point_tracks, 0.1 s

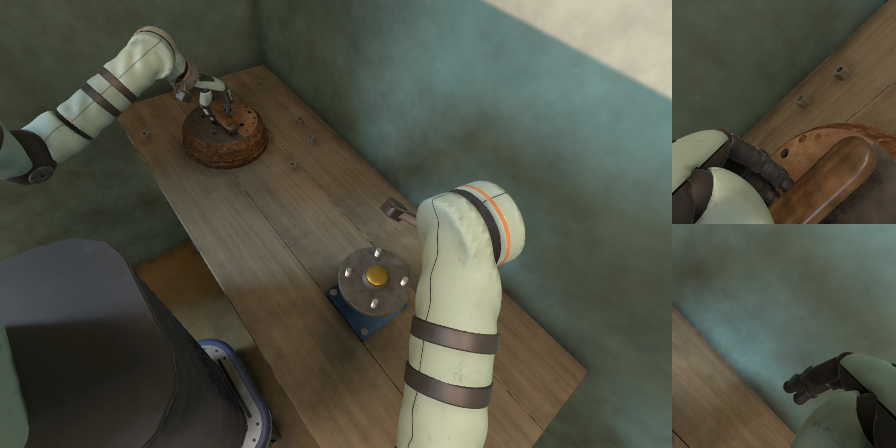R 166 52 482, -10 57 82, 78 -46 41, 81, tips 13 -10 103, 18 89 104, 3 90 105. L -284 -268 807, -9 57 82, -68 56 -47, 24, tips 12 -22 104, 17 -58 105, 1 -59 106. Base. Camera 632, 10 -57 -82
0: (488.4, 209.2, 0.384)
1: (426.2, 277.2, 0.461)
2: (470.5, 242.0, 0.503)
3: (0.013, -0.010, 0.103)
4: (0.018, 0.089, 0.104)
5: (0.003, 0.090, 0.105)
10: (207.5, 66.0, 0.708)
11: (210.7, 116.8, 0.796)
12: (226.0, 109.5, 0.817)
13: (0.012, -0.022, 0.104)
14: (0.017, -0.058, 0.105)
15: (0.001, -0.059, 0.106)
base: (0.000, 0.000, 0.000)

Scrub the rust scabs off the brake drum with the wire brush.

0: (488.0, 208.6, 0.384)
1: (426.0, 276.7, 0.462)
2: (470.3, 241.5, 0.503)
10: (210.8, 58.2, 0.731)
11: (216.2, 107.3, 0.822)
12: (225.9, 102.7, 0.835)
13: (0.019, -0.059, 0.084)
14: (0.017, -0.031, 0.094)
15: (0.003, -0.045, 0.100)
